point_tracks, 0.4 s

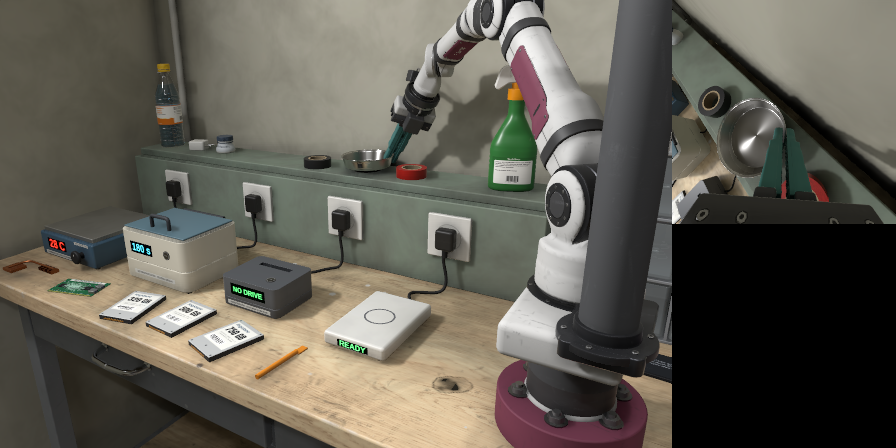R 119 -146 1194, -30 64 71, 95 23 19, 4. Camera 470, -3 -94 -33
0: (412.4, 111.5, 1.109)
1: (385.1, 153.6, 1.192)
2: (395.4, 156.4, 1.196)

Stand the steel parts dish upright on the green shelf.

0: (413.0, 111.7, 1.110)
1: (381.8, 152.5, 1.191)
2: (399.0, 157.4, 1.199)
